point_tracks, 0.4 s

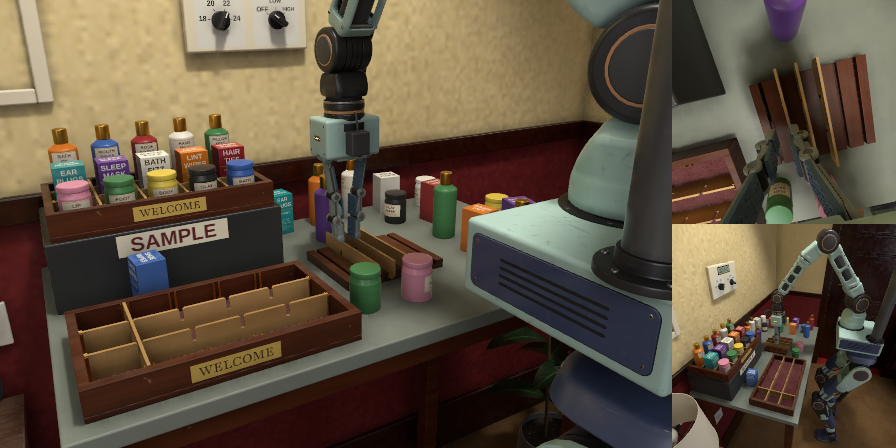R 17 5 929, 2 94 33, 88 -18 45, 17. Base. Camera 1192, -2 -94 -33
0: (343.9, 154.4, 0.890)
1: (335.2, 227.9, 0.921)
2: (354.7, 223.9, 0.938)
base: (0.000, 0.000, 0.000)

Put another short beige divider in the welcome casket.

0: (348.0, 153.3, 0.897)
1: (339.7, 226.3, 0.928)
2: (358.9, 222.2, 0.945)
